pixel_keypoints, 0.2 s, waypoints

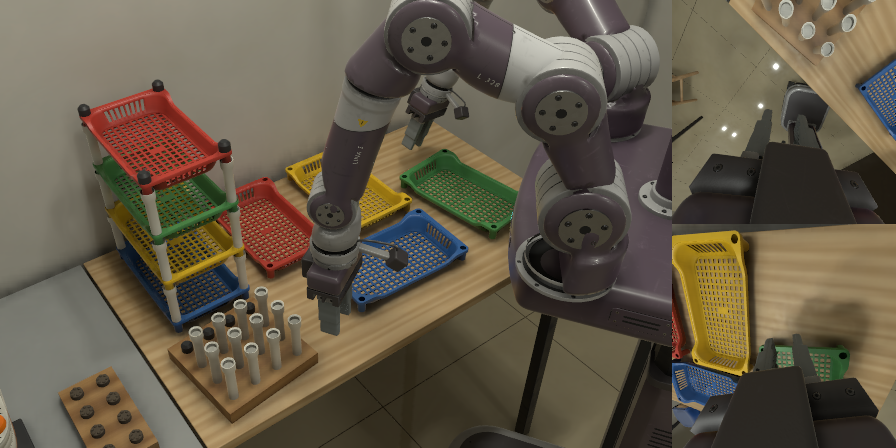R 176 -191 1698, -31 76 57, 62 -30 72, 25. L 0 138 1112, 1 77 64, 37 -60 71, 34. Base. Camera 1037, -2 -77 -64

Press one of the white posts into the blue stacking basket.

R595308500570378500581372500 L497549500505618500492655500 B498472511
